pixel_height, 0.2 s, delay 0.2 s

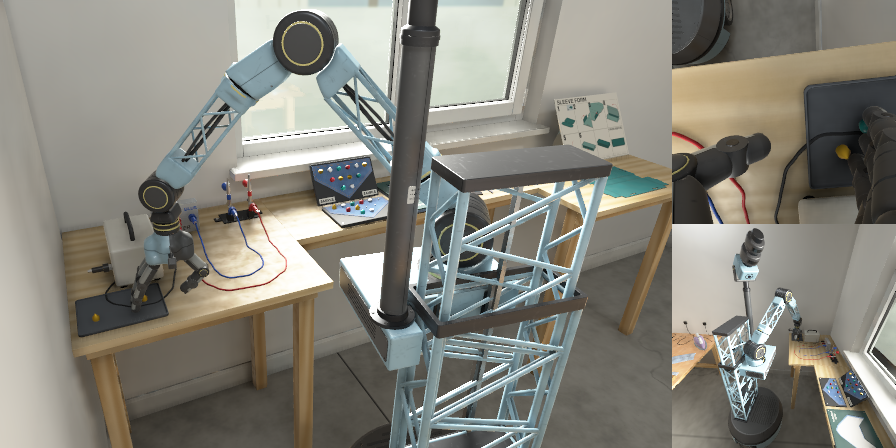R -379 743 1055, -1 100 0, -95 -1 -31, 97, tips 0 -25 158, 30 93 178, 0 95 176, -30 90 178. Base. Camera 773, 1 46 89, 100 -3 0

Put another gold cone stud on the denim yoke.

R169284052500500500486t500500500i500498498m500486507r500500501 B500500500
